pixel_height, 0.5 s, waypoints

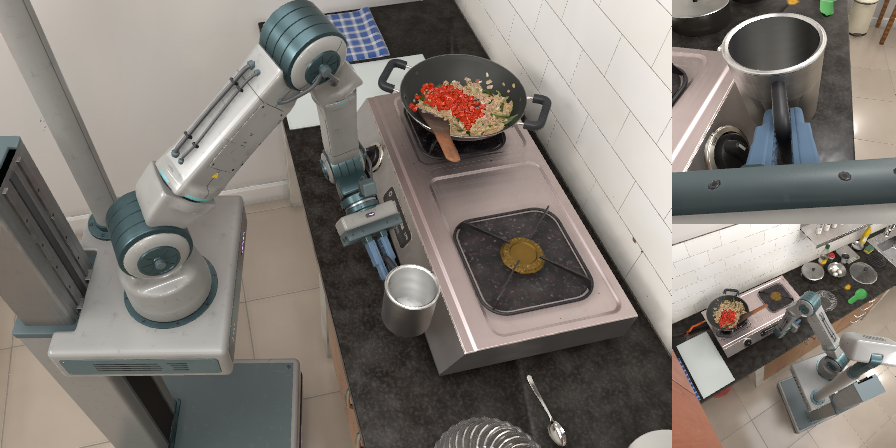R 92 949 627, 37 43 -82, -90 -6 -44, 11. Base. Camera 1100, 0 79 61, 100 1 0

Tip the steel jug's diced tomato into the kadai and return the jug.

R377304065509524496489 B500500500
